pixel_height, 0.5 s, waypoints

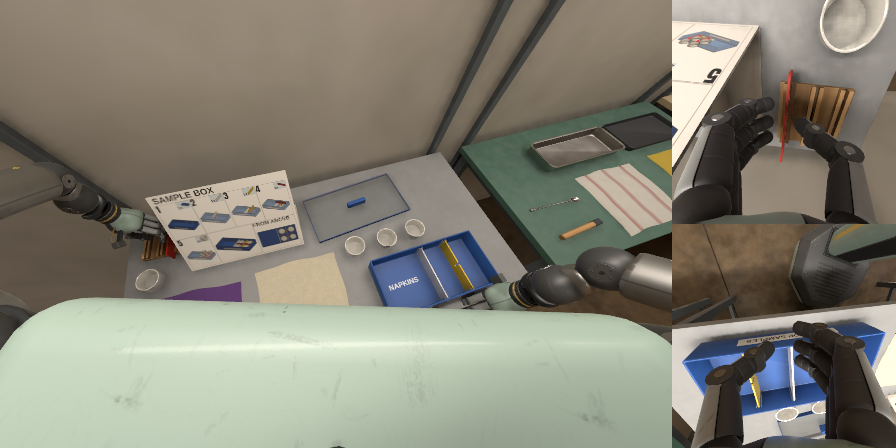R 405 682 98, -14 99 -4, -94 -14 -30, 21, tips 0 -20 144, 23 19 146, 0 19 146, -23 19 147. L -619 700 332, 12 99 3, -96 13 -25, 24, tips 0 22 144, 23 -20 146, 0 -20 146, -23 -20 146. Base. Camera 823, 0 88 47, 100 0 0

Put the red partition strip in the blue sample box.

R477306141500500500501t500500500i500499500m500500500r500500500 L167243057500500500501t500499500i500500500m500500500r500500500 B500500500
